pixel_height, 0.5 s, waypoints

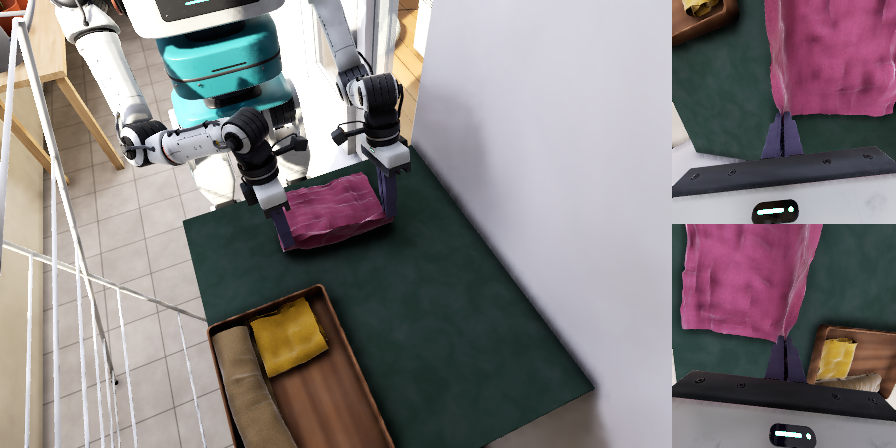R -124 711 462, 16 97 -21, 37 -25 -89, 2. L 94 711 534, 13 94 -31, -36 33 87, 3. Base. Camera 784, -3 82 57, 100 3 0

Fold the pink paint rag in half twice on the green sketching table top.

R279215097487498492498 L381187098483500493503 B500500500
